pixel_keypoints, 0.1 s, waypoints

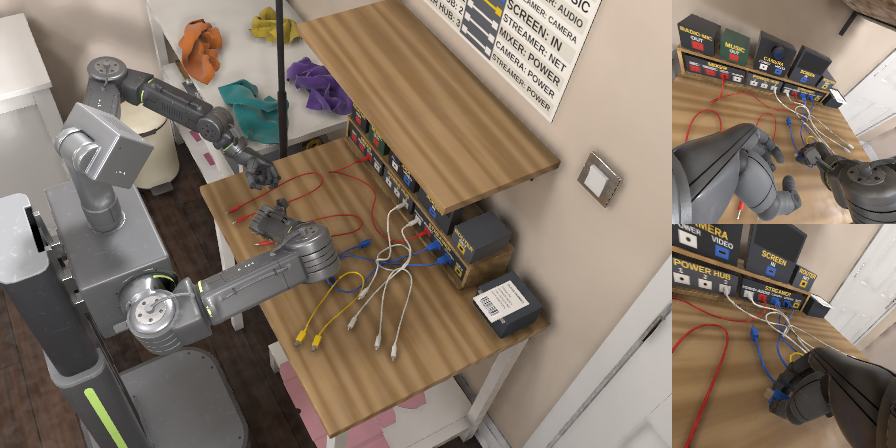R -58 79 1662, 4 39 92, 96 25 -15, 7, tips 13 29 105, 20 49 105, 6 49 106, -8 36 47, -18 35 43. L -174 -83 1594, 20 97 -15, -79 7 -61, 9, tips 14 -24 91, 14 -56 92, 5 -37 62, -8 -34 55, -18 -33 50. Base. Camera 1395, 4 -62 -78

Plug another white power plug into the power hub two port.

R471528510472553509479556510t501515494i499494498m499492497r500499501l501499500 L420380500425449502433449499t499500499i500499500m500499499r500500500l500500500 B500501501
